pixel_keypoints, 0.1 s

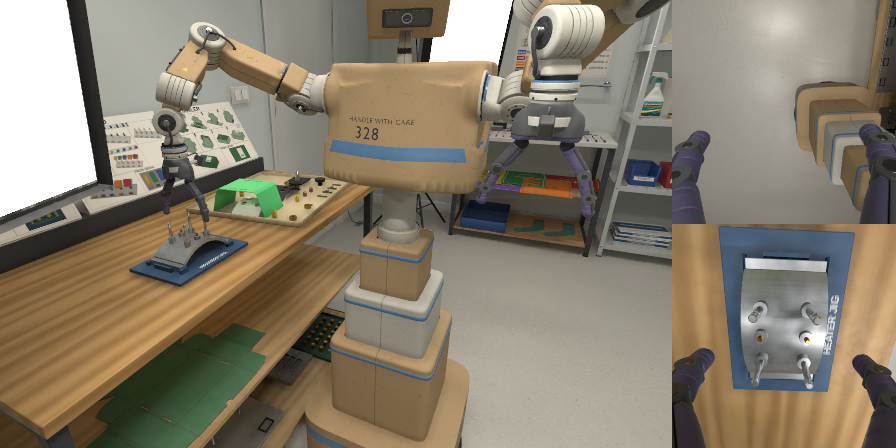R -396 -29 1014, 2 93 38, 90 15 -41, 122, tips 0 -70 146, 0 69 147. L 307 -36 600, 2 92 38, -89 -16 42, 126, tips 0 75 146, 0 -74 147. Base. Camera 485, -2 -93 -38

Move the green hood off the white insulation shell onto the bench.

R342416500329477501371488498t500490496i500511496 L709347500 B500500500
